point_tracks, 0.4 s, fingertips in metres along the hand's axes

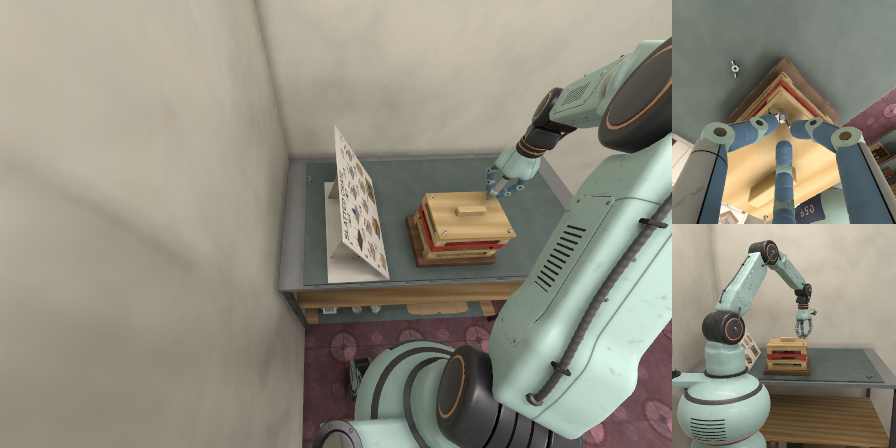R 464 -96 701, 0 54 84, 29 80 -52, 19, tips 0 -16 147, 8 11 145, -20 11 146. Base. Camera 737, 0 -54 -84
0: (519.5, 158.9, 0.600)
1: (488.9, 185.5, 0.711)
2: (497.3, 195.2, 0.691)
3 thumb: (0.000, -0.016, 0.147)
4 index: (0.008, 0.011, 0.145)
5 middle: (-0.020, 0.011, 0.146)
base: (0.000, 0.000, 0.000)

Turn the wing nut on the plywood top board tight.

0: (524.4, 156.1, 0.591)
1: (489.5, 185.3, 0.698)
2: (504.2, 191.1, 0.686)
3 thumb: (0.000, -0.020, 0.147)
4 index: (0.000, 0.010, 0.141)
5 middle: (-0.020, 0.012, 0.146)
